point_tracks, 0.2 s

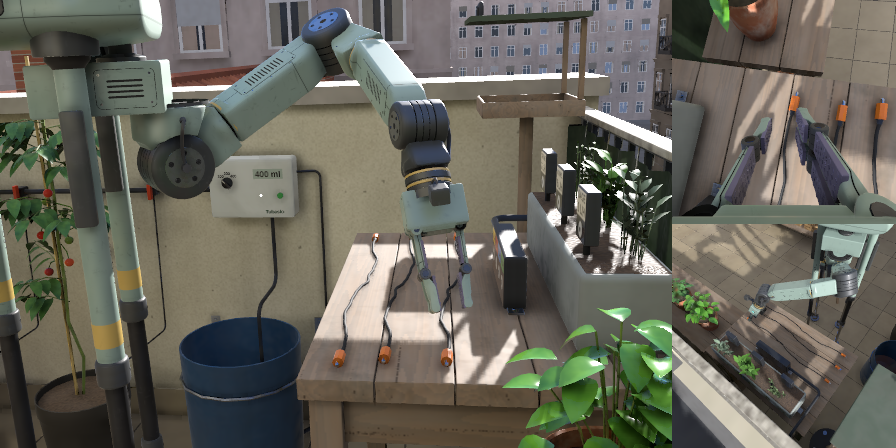R 151 98 907, 15 97 -19, -99 15 0, 30. Base. Camera 401, -4 -97 -25
0: (432.0, 209.7, 0.929)
1: (466.3, 293.3, 0.907)
2: (429.2, 299.0, 0.907)
base: (0.000, 0.000, 0.000)

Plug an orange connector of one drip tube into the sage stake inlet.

0: (433.9, 212.4, 0.920)
1: (466.1, 297.8, 0.902)
2: (428.6, 302.7, 0.904)
